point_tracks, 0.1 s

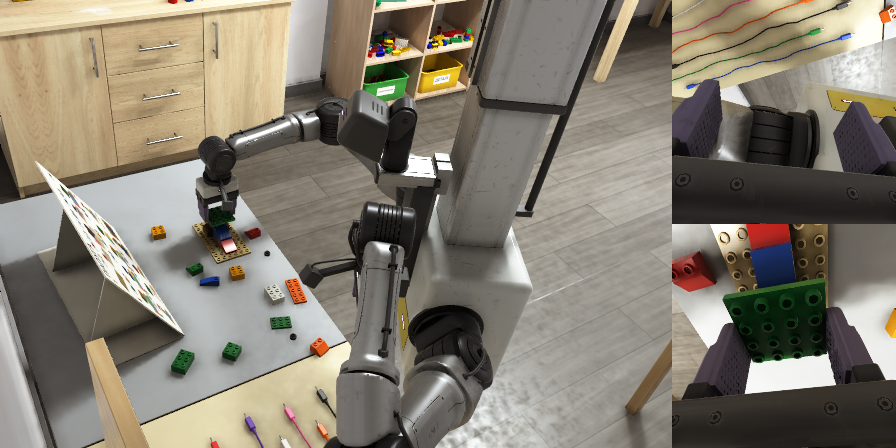R -306 -34 1693, -11 76 64, -84 28 -47, 63. L 49 141 1017, -12 76 63, -3 -64 77, 94. Base. Camera 1182, 11 -76 -64
0: (216.1, 172.1, 1.617)
1: (231.0, 205.6, 1.713)
2: (201.4, 214.1, 1.674)
10: (378.9, 257.2, 0.941)
11: (363.9, 287.4, 1.061)
12: (369.1, 342.5, 0.974)
base: (0.000, 0.000, 0.000)

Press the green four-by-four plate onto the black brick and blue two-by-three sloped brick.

0: (216.0, 174.3, 1.625)
1: (229.1, 207.9, 1.719)
2: (203.2, 215.4, 1.684)
10: (378.9, 257.3, 0.941)
11: (364.0, 287.6, 1.061)
12: (369.2, 342.6, 0.973)
